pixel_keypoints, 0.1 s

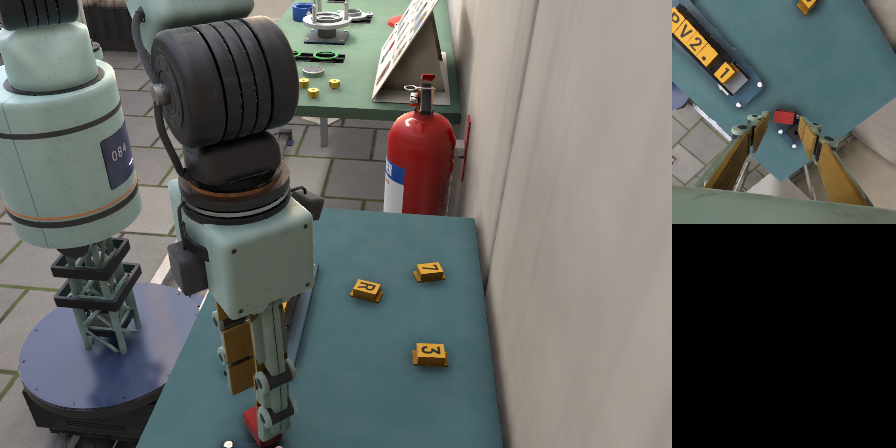R -83 178 626, 0 84 55, 55 46 -70, 60. Base. Camera 562, 0 -83 -55

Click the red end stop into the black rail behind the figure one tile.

R413642518405732515440806517 B500500500
